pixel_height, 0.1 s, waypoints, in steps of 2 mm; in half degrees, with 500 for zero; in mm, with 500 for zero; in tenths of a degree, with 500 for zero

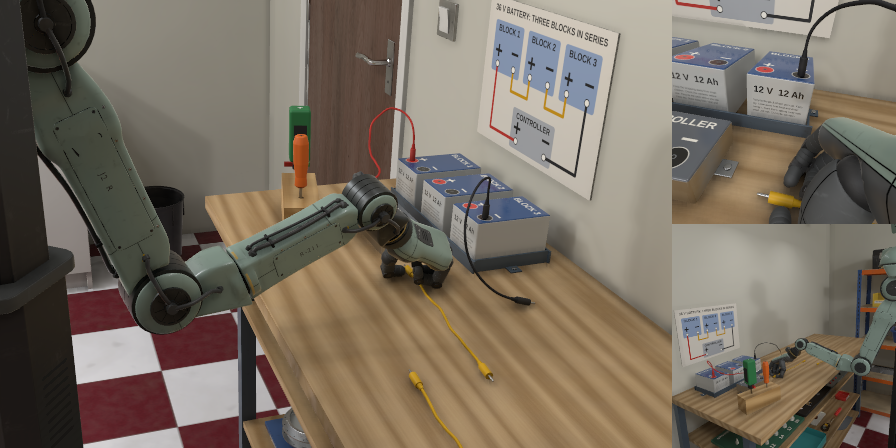R 161 682 1323, -11 89 45, 98 3 19, 13, tips 23 33 129, 24 78 130, 8 52 90, -14 48 79. Base. Camera 1530, 2 40 91, 100 -4 0

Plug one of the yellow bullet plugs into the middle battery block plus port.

R410277422500500501501t499501500i500501501m500500500r500500500 B500500500
